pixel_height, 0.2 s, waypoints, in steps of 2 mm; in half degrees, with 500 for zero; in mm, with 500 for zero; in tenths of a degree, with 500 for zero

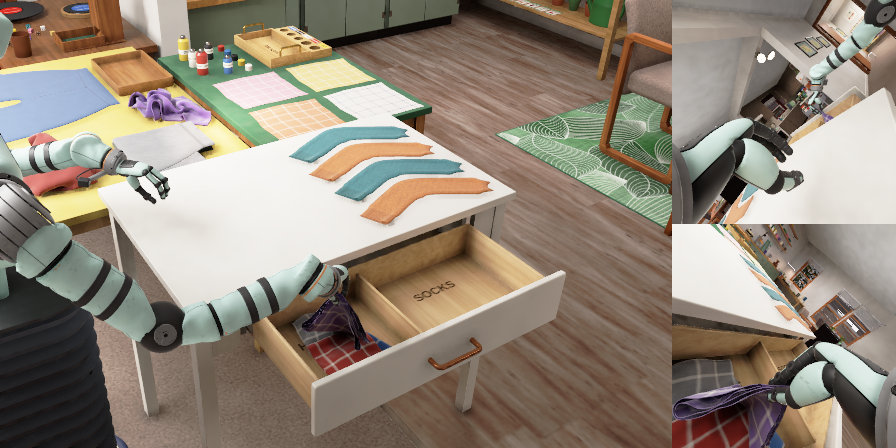R 24 990 1222, 12 97 22, 48 -25 84, 0, tips 13 29 106, 20 40 105, 4 43 106. L -405 900 1475, 55 82 -16, -79 57 24, 22, tips 13 -22 104, 18 -56 105, 4 -56 105. Base. Camera 1853, 1 55 84, 100 -2 0

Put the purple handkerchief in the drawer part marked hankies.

R335303426499499500501t502522492i496489495m499493496 L157196476t500500500i500500500 B500500500
